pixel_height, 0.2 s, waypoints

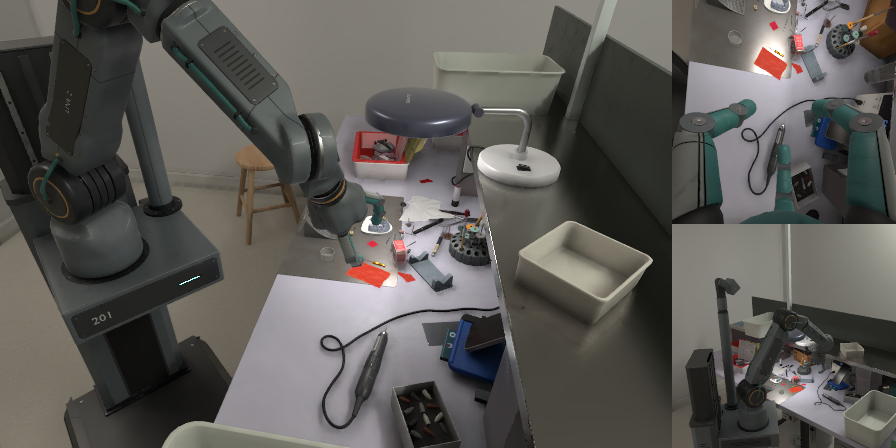R 34 442 622, 30 84 44, 86 -4 -51, 71, tips 0 -44 146, 38 22 147, -38 22 147. Camera 664, 0 56 83, 100 0 0

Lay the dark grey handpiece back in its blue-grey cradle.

R358270179483496503501i500500500m500500500
